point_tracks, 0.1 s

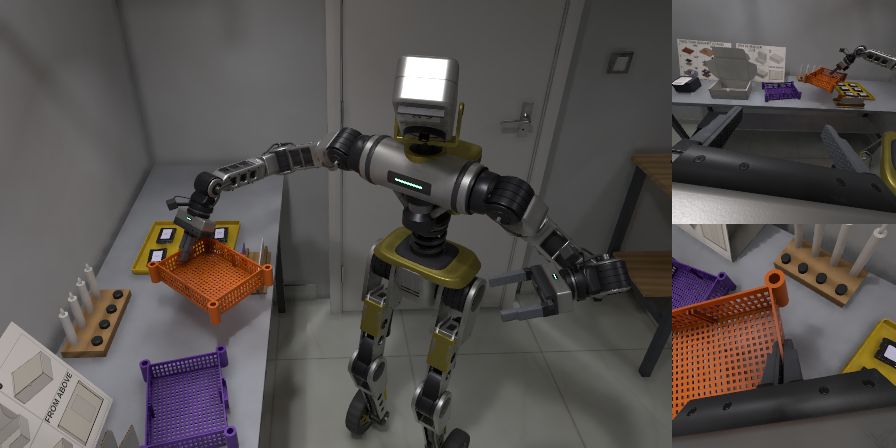R -420 87 1489, -36 93 9, -77 -36 53, 3. L 326 146 1075, -96 22 17, 6 -44 90, 110. Base. Camera 1070, -1 -83 -56
0: (196.7, 214.3, 1.478)
1: (184.4, 256.5, 1.483)
2: (179.2, 253.3, 1.495)
10: (562.5, 284.6, 1.055)
11: (493.3, 279.1, 1.134)
12: (507.3, 315.8, 1.017)
base: (0.000, 0.000, 0.000)

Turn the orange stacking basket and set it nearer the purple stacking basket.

0: (191.4, 214.8, 1.477)
1: (181.7, 257.9, 1.479)
2: (176.3, 255.6, 1.488)
10: (562.5, 284.5, 1.055)
11: (493.3, 279.1, 1.134)
12: (507.3, 315.8, 1.017)
